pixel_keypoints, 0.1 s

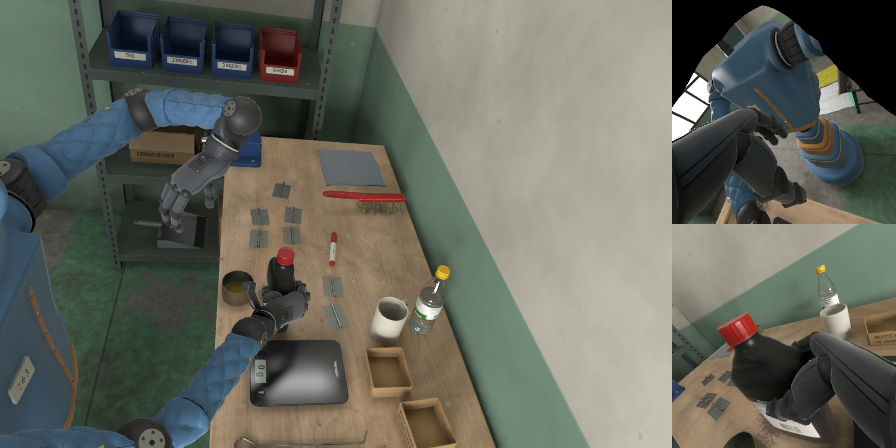R -130 155 1207, -30 -24 92, 95 -3 30, 51, tips 17 12 124, 27 80 124, 6 79 124, -15 79 121. L -293 -28 1013, -17 75 64, 70 -37 62, 75, tips 17 -1 123, 28 -92 125, 6 -93 124, -17 -92 122. Camera 1028, 17 -75 -64

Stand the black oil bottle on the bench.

R455626502434599504455597500t506546485i500476495m499485496r497494499 L353404500375465502331491498t500500500i500500500m500501500r500500500
